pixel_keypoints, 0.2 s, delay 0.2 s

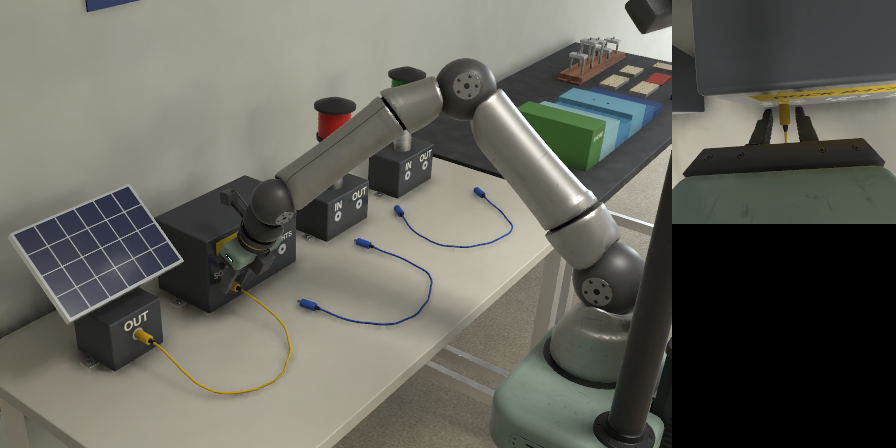R -189 105 1552, -39 63 67, 61 -37 70, 32. Camera 900, 3 -88 -48

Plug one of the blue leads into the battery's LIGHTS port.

R439501484405575480425555485
